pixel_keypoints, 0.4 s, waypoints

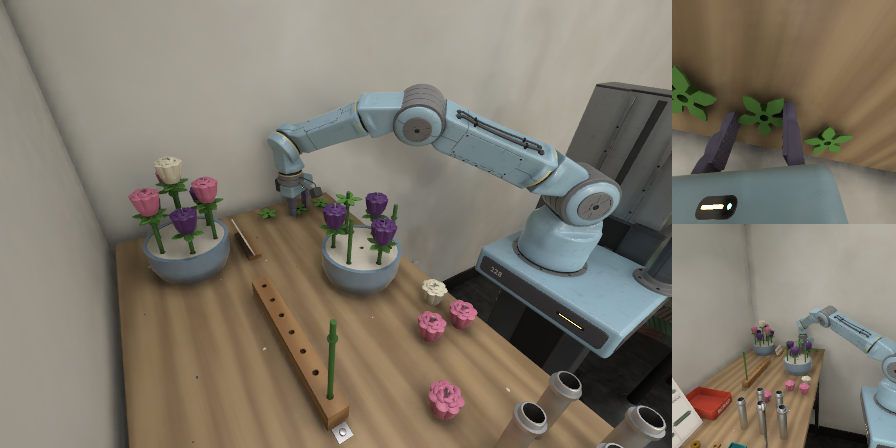R -118 -37 910, 2 85 53, -46 47 -75, 51. Base. Camera 482, 3 -84 -54

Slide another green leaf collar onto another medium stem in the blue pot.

R456387436465447438452461442 B500500500
